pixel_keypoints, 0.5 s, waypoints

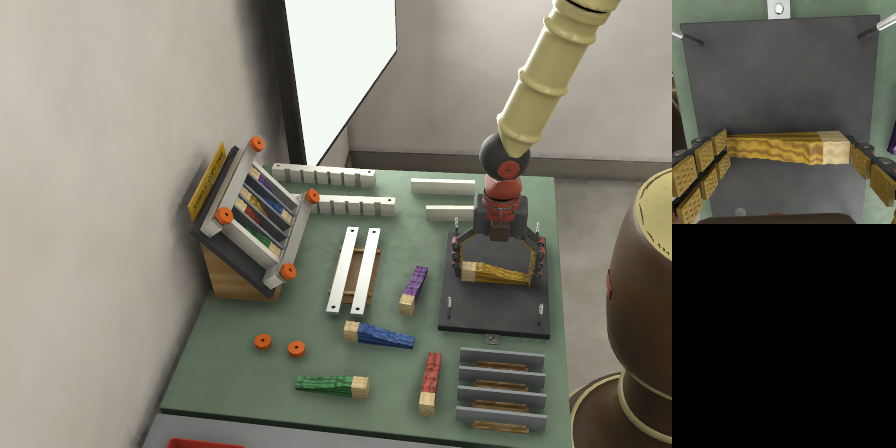R 302 97 1383, 9 75 65, -98 -5 19, 123. Base. Camera 1022, -8 -76 -65

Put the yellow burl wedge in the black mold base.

R661504500698578499616571501
